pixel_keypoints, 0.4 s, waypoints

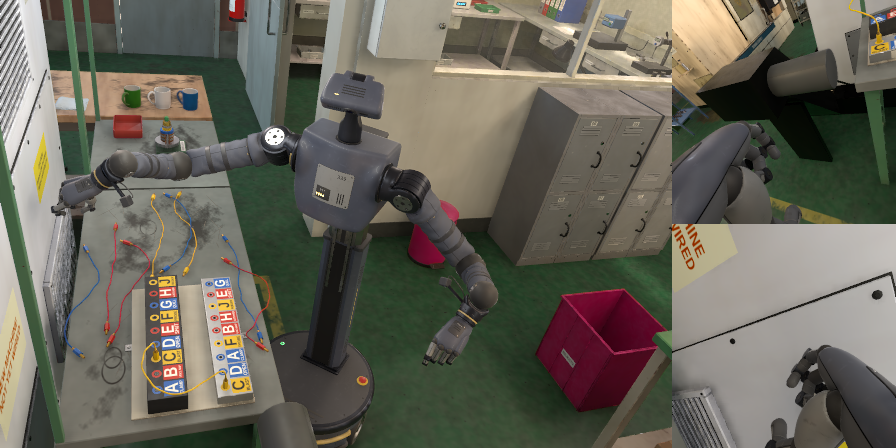R -731 -28 1551, -48 52 70, -75 16 -64, 23, tips 16 21 107, 16 73 108, 6 44 74, -10 40 66, -22 39 59. L 252 359 1491, -35 78 52, 55 -28 78, 36, tips 15 -12 111, 15 -82 112, 6 -43 74, -10 -40 66, -21 -39 60. Base. Camera 1237, 14 -82 -55

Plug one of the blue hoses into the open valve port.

R248421568245442568227442566t501500501i500500500m500500499r500500500l500500500 L613653500596692498589705502t500500500i500500500m500500500r500500500l500500500 B500500500
